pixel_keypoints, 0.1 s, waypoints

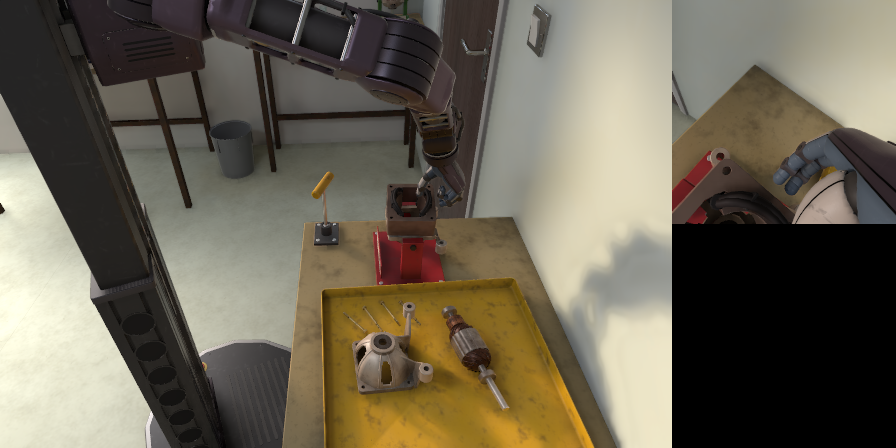R 199 -57 987, -38 60 71, 92 30 24, 41, tips 13 13 104, 20 66 105, 6 66 105, -8 34 55, -18 33 50. Base. Camera 767, -4 -78 -62

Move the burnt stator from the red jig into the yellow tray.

R624413520580464517607479518t500500500i500500500m500500500r500501499l500500500 B500500500
